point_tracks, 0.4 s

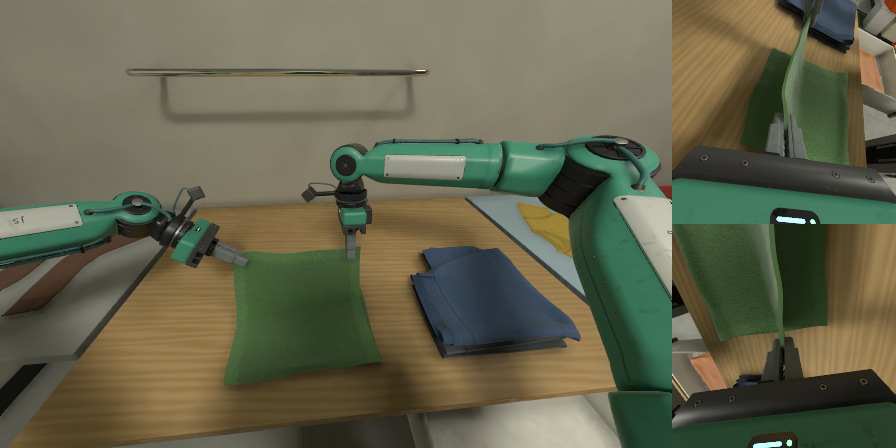R 34 68 532, 2 92 39, -9 -39 92, 3. L -214 81 510, 78 47 41, 22 41 -89, 3. Base. Head -6 34. Camera 1269, 0 -82 -57
0: (349.7, 203.4, 0.485)
1: (350.1, 254.1, 0.521)
2: (348.7, 249.2, 0.543)
10: (185.2, 235.0, 0.461)
11: (240.1, 261.3, 0.500)
12: (241.7, 255.7, 0.520)
base: (0.000, 0.000, 0.000)
head: (-0.101, 0.602)

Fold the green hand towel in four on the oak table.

0: (349.8, 204.2, 0.490)
1: (350.2, 254.7, 0.525)
2: (348.7, 249.7, 0.547)
10: (186.0, 235.6, 0.465)
11: (240.6, 261.6, 0.503)
12: (242.1, 255.9, 0.524)
head: (-0.100, 0.603)
